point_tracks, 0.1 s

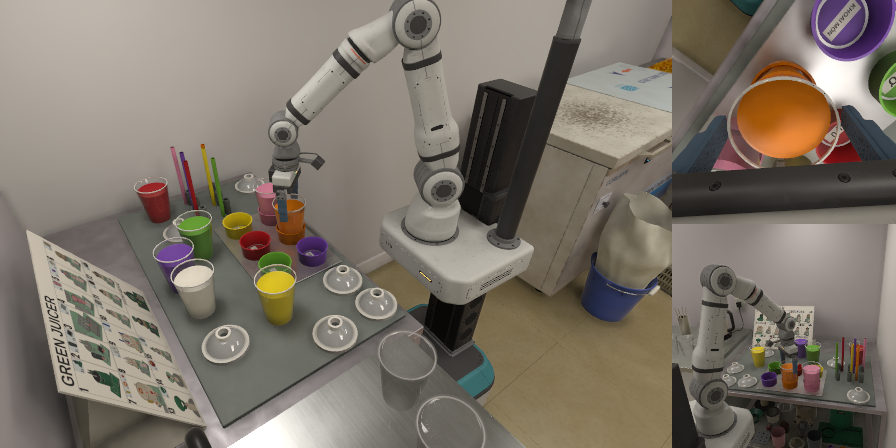R -127 -50 1125, -1 80 60, -16 59 -79, 104. Base. Camera 757, 1 -80 -59
0: (285.5, 165.6, 1.054)
1: (293.8, 192.5, 1.174)
2: (282.3, 217.6, 1.076)
base: (0.000, 0.000, 0.000)

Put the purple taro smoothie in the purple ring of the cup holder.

0: (285.3, 163.2, 1.049)
1: (293.7, 190.5, 1.170)
2: (282.1, 215.5, 1.072)
